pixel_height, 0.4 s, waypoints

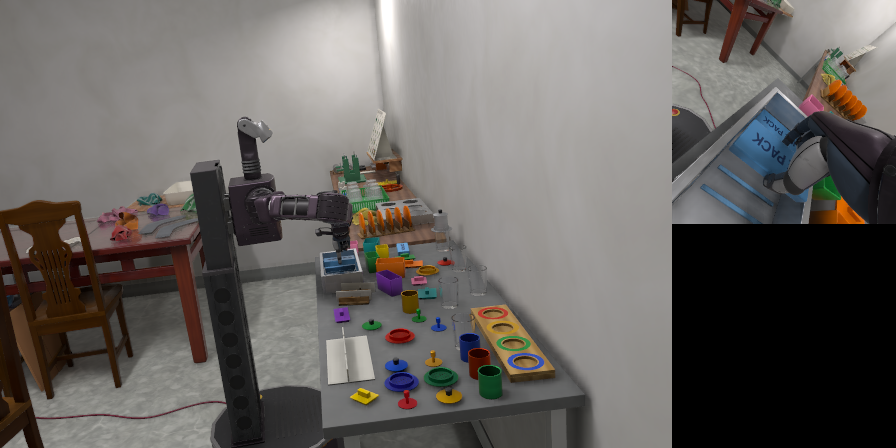R -64 673 2056, -1 100 -1, -5 1 100, 26, tips 13 12 105, 13 65 105, 5 38 53, -8 35 47, -18 34 43. Base. Camera 752, -3 25 97, 99 11 0

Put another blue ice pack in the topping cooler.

R340268038500500500485t502522496i502478495m500500500r500499501l500500500
